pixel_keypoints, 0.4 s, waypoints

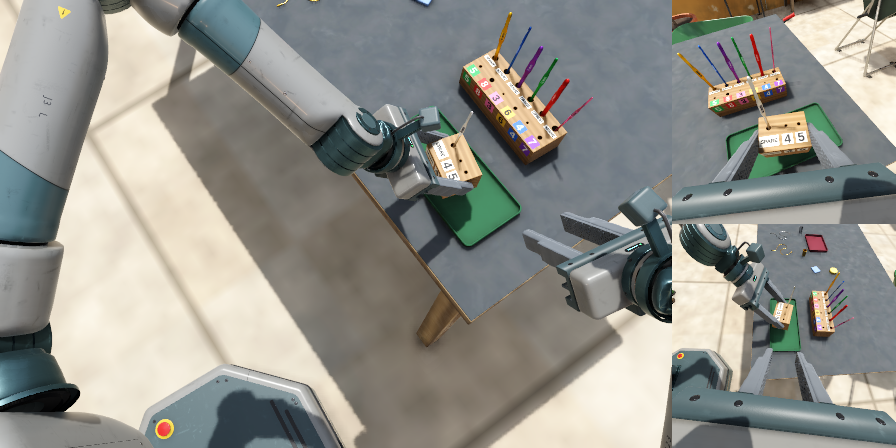R 267 10 663, -17 -22 96, 91 -40 7, 42. L 185 -96 860, 66 3 75, 33 89 -33, 80. Camera 871, -7 -32 -94

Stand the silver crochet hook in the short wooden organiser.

R799582472705551477751520477 L577413539628440545596381538
